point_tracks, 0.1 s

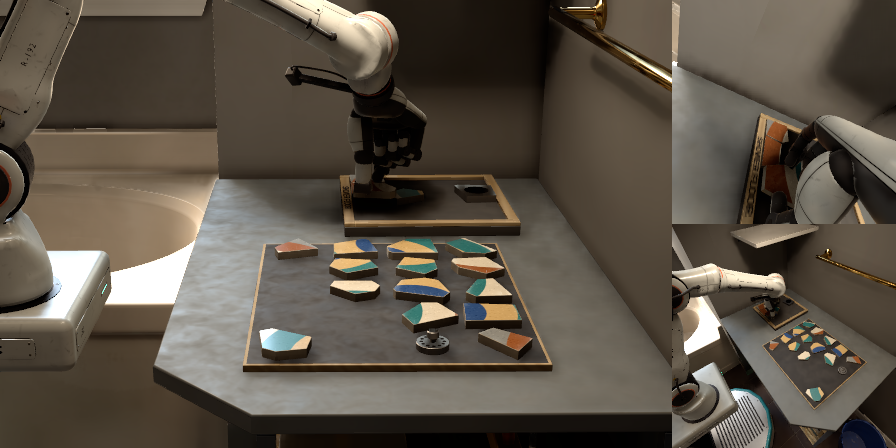R 61 -57 1720, 0 95 32, 32 -30 90, 26, tips 24 34 155, 24 99 157, 9 64 90, -14 61 80, -31 60 73. Base. Camera 535, 0 -95 -32
0: (373.2, 116.7, 1.681)
1: (368.0, 192.4, 1.699)
2: (376.2, 184.6, 1.741)
3: (0.024, 0.034, 0.155)
4: (0.024, 0.099, 0.157)
5: (0.009, 0.064, 0.090)
6: (-0.014, 0.061, 0.080)
7: (-0.031, 0.060, 0.073)
base: (0.000, 0.000, 0.000)

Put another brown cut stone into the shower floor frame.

0: (372.8, 120.5, 1.682)
1: (369.4, 194.8, 1.708)
2: (375.2, 189.4, 1.736)
3: (0.024, 0.049, 0.150)
4: (0.026, 0.085, 0.152)
5: (0.009, 0.064, 0.091)
6: (-0.015, 0.061, 0.080)
